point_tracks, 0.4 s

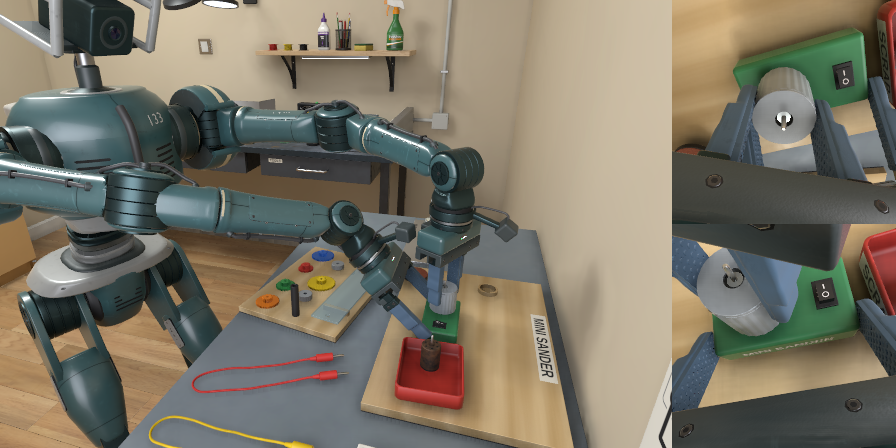R 151 148 746, 70 72 6, -30 37 -88, 103. L 179 111 739, 1 92 40, -73 28 -63, 41. Base. Camera 469, -1 -92 -39
0: (376.0, 260.3, 0.738)
1: (429.7, 292.5, 0.800)
2: (420.7, 332.9, 0.692)
10: (449.8, 223.8, 0.692)
11: (432.0, 297.2, 0.720)
12: (453.1, 283.6, 0.759)
base: (0.000, 0.000, 0.000)

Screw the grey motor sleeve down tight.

0: (376.3, 262.6, 0.740)
1: (429.3, 296.4, 0.797)
2: (420.8, 333.7, 0.698)
10: (449.9, 223.6, 0.693)
11: (429.4, 298.9, 0.715)
12: (455.6, 282.1, 0.764)
